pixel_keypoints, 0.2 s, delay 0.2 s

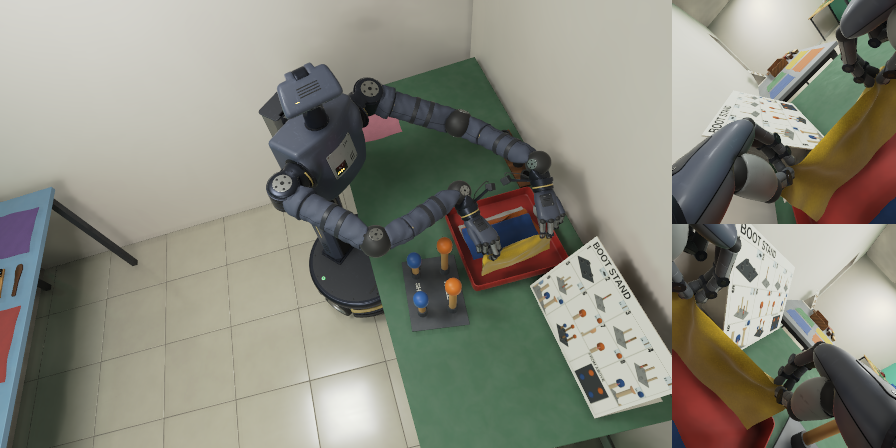R 489 90 1411, 28 73 62, 39 50 -77, 0, tips 17 49 121, 23 62 125, 6 63 124, -10 43 56, -22 42 51. L 654 27 1397, 28 73 62, 4 -65 76, 0, tips 15 -42 122, 23 -56 125, 6 -55 124, -10 -43 56, -22 -41 51. Base. Camera 1489, -21 -50 -84

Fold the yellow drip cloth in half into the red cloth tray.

R648506524648544521653549521t500507497i499495499m500496498r499500501l500500500 L703476522703516519705523519t501490496i499506497m500504499r500500500l500500500 B500500500
